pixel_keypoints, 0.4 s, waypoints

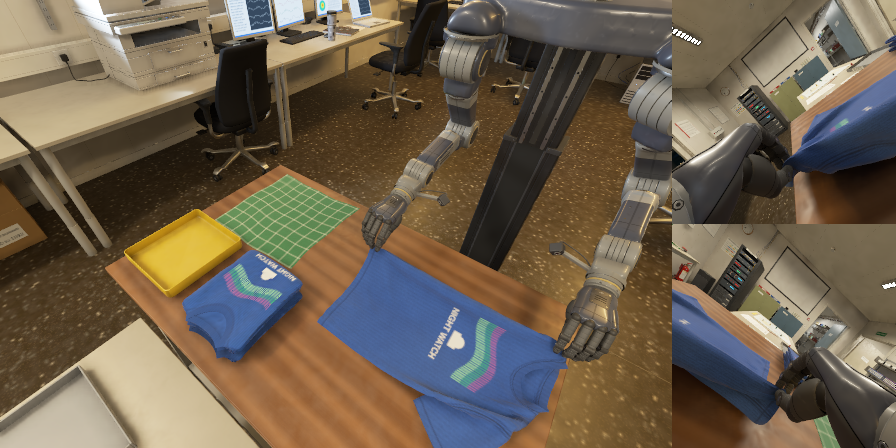R 112 57 873, -34 90 28, -53 6 -85, 0, tips 16 43 122, 21 57 125, 4 57 125, -12 53 122, -27 55 109. L 458 249 670, -33 90 28, 53 -7 85, 1, tips 16 -43 121, 21 -60 125, 4 -59 124, -12 -56 122, -28 -57 109. Base. Camera 1514, 1 -73 -68

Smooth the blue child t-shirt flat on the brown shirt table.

R564468540548527535545528536t501510496i499492497m500495498r500500500l500500500 L753599554721668543722672551t500493497i500508497m500502499r500500500l500500500 B500500500
